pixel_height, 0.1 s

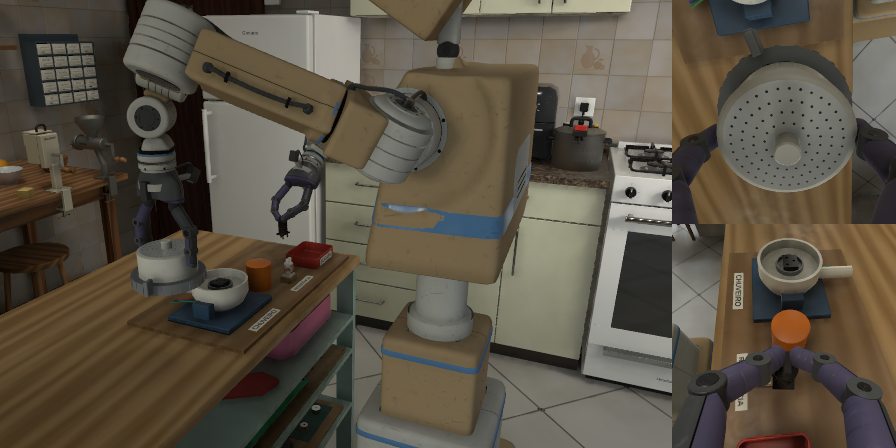R -124 402 1251, -39 64 -66, -86 0 51, 0, tips 0 -6 145, 0 11 145. L -293 356 899, 0 100 0, 87 0 -49, 94, tips 0 58 146, 0 -53 147. Base. Camera 562, 0 32 95, 100 0 0

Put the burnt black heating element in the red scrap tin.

R295211159500502500500t500515492i500476488 L165251207500500500485t500486501i500523499 B500500500
